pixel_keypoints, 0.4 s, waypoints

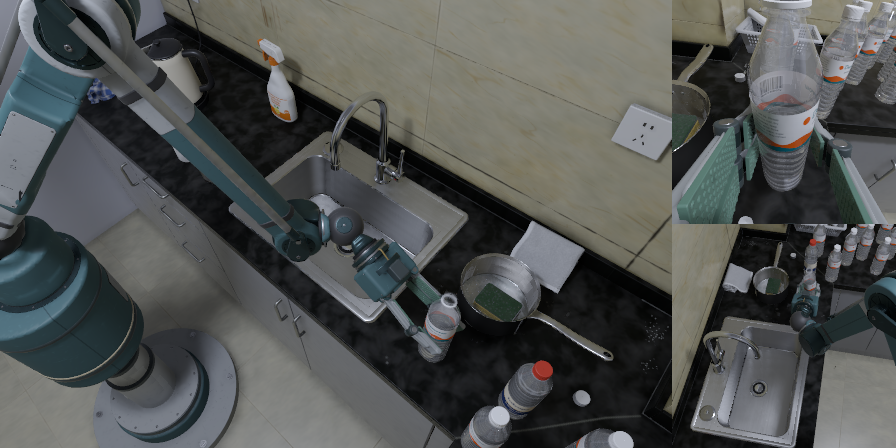R 220 231 971, 66 74 -8, -68 56 -47, 57. Camera 1850, -7 -59 -80

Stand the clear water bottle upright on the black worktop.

R560609518608652516589687525
